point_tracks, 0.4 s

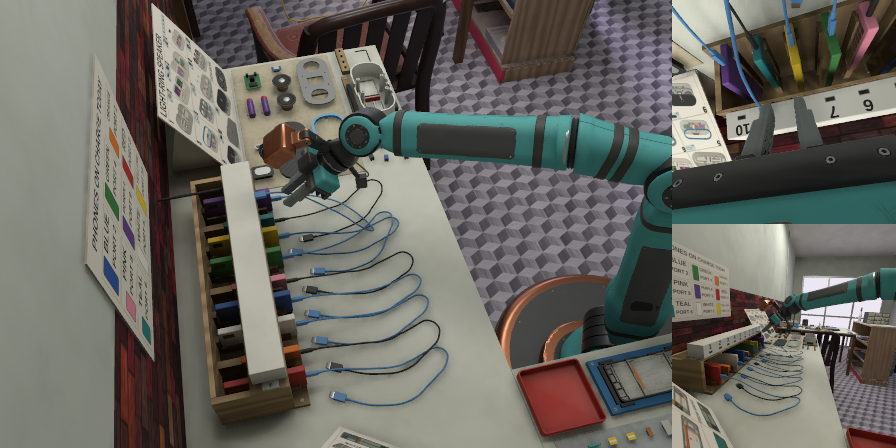R -99 -61 1235, -69 52 50, 17 79 -58, 24. Camera 1964, -3 -59 -81
0: (327.2, 161.7, 1.174)
1: (286.9, 186.4, 1.247)
2: (289.6, 202.3, 1.222)

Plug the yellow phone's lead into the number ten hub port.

0: (345.3, 203.8, 1.219)
1: (306.2, 228.2, 1.287)
2: (307.1, 235.6, 1.276)
